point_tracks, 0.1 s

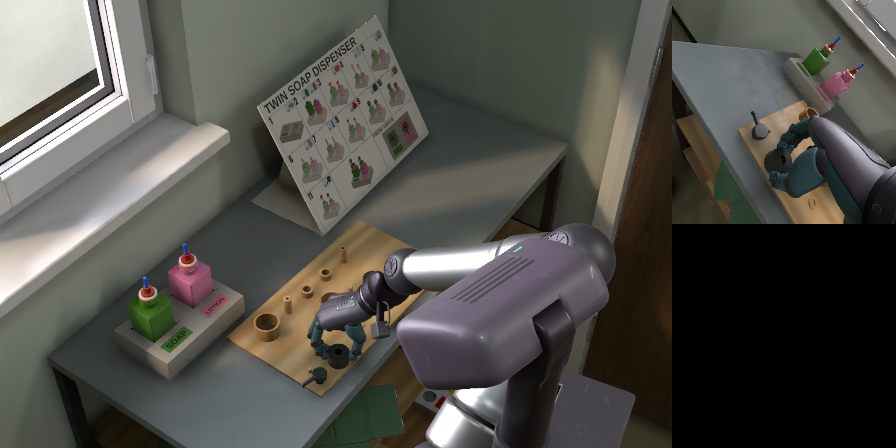R 3 227 1726, 0 74 67, -98 -12 15, 32, tips 15 21 124, 23 69 125, 6 68 125, -10 40 59, -21 40 54. Base. Camera 1354, -1 -74 -67
0: (336.3, 304.3, 1.646)
1: (351.1, 353.1, 1.722)
2: (322.2, 348.9, 1.729)
3: (0.015, 0.021, 0.124)
4: (0.023, 0.069, 0.125)
5: (0.006, 0.068, 0.125)
6: (-0.010, 0.040, 0.059)
7: (-0.021, 0.040, 0.054)
base: (0.000, 0.000, 0.000)

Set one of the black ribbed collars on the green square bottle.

0: (336.4, 303.7, 1.645)
1: (347.1, 351.9, 1.722)
2: (326.2, 348.8, 1.728)
3: (0.016, 0.037, 0.121)
4: (0.023, 0.062, 0.124)
5: (0.006, 0.061, 0.123)
6: (-0.010, 0.041, 0.058)
7: (-0.021, 0.041, 0.052)
